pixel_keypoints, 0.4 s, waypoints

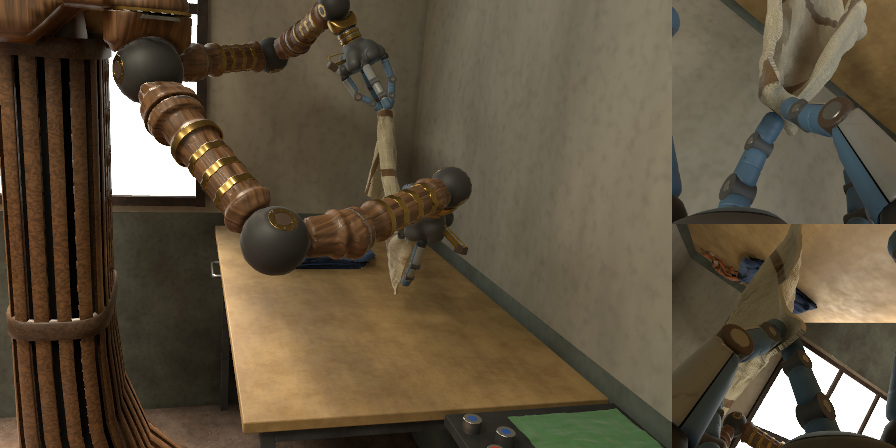R 168 23 1495, -20 34 92, -98 -11 -17, 0, tips 0 -11 182, 116 0 177, 0 8 183, -116 0 177. L 124 -313 1657, 46 88 15, -89 45 8, 2, tips 0 9 179, 116 0 177, 1 -13 180, -115 0 177. Base. Camera 1484, 7 -96 -26

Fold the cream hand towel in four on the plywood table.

R582476491570511489562510489t500519489i500500500m500474486 L520271515536335513541333513t500486492i500500500m498521487r500500500 B500500500
